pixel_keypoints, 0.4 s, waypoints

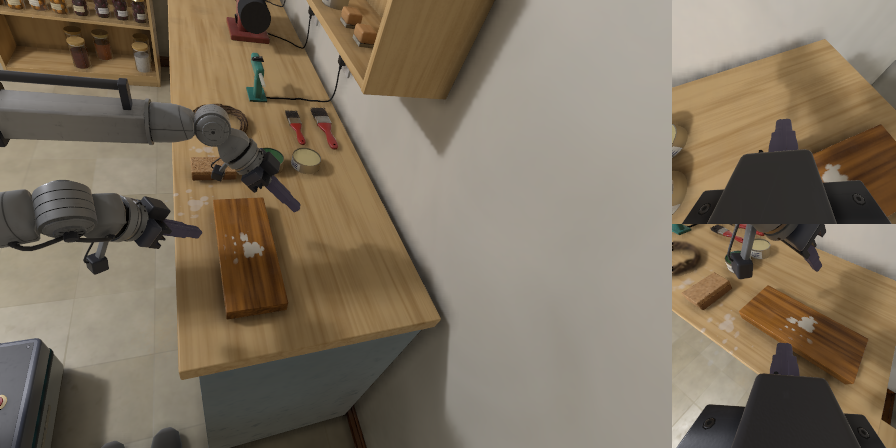R -272 15 687, 32 14 94, 71 62 -33, 0. L -92 -41 794, 55 57 61, -1 74 -68, 0. Camera 676, 23 -65 -72

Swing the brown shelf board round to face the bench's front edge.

R309523550355525541362535541 L419440542454495535455483539
